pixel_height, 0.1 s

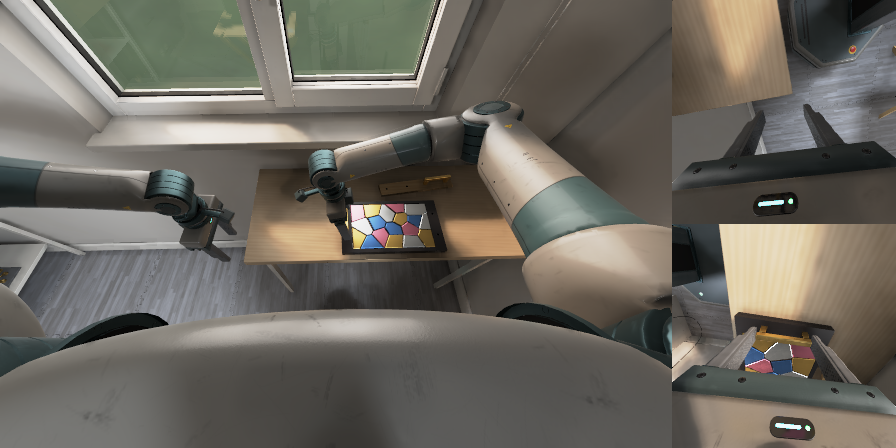R 35 648 351, 24 97 0, -3 0 100, 100. L -315 610 253, 0 100 0, -2 0 -100, 72. Base. Camera 699, 0 88 47, 100 0 0

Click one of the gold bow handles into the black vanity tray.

R345221050500501500522 L227244089500500500500 B500500500
